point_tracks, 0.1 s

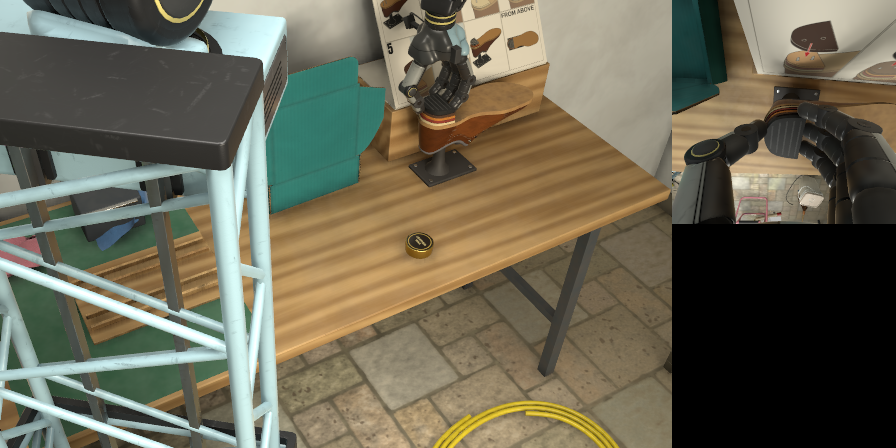R 199 -258 1641, 0 72 69, 86 -36 37, 45, tips 0 -34 175, 30 26 175, 0 34 178, -30 32 177. Base. Camera 1095, 2 -74 -67
0: (436.4, 47.4, 1.558)
1: (418.8, 103.0, 1.629)
2: (444.2, 93.5, 1.653)
3: (0.000, -0.034, 0.175)
4: (0.030, 0.026, 0.175)
5: (0.000, 0.034, 0.178)
6: (-0.030, 0.032, 0.177)
base: (0.000, 0.000, 0.000)

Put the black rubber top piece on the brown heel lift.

0: (436.5, 49.5, 1.560)
1: (421.8, 104.0, 1.633)
2: (441.3, 96.9, 1.652)
3: (0.000, -0.011, 0.168)
4: (0.030, 0.021, 0.175)
5: (0.000, 0.020, 0.175)
6: (-0.030, 0.020, 0.175)
